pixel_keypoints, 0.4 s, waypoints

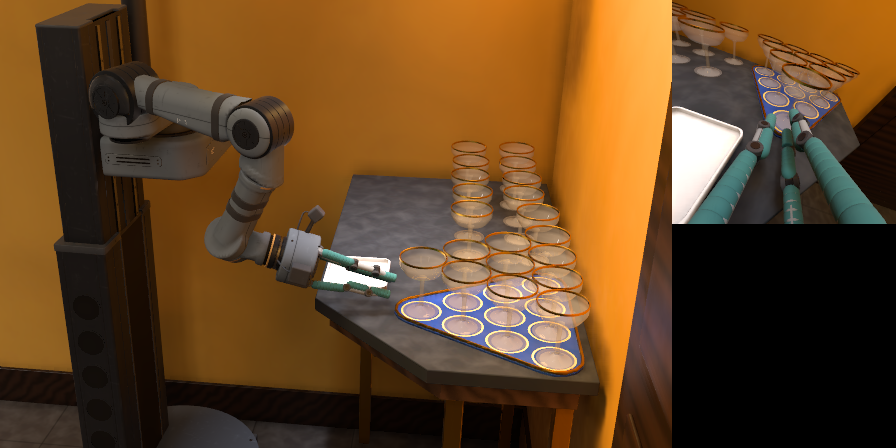R 92 108 1604, 96 27 10, 24 -56 -80, 25. Base. Camera 801, 1 -91 -40

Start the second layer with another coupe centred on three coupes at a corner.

R529504581583542569588525570 B500500500
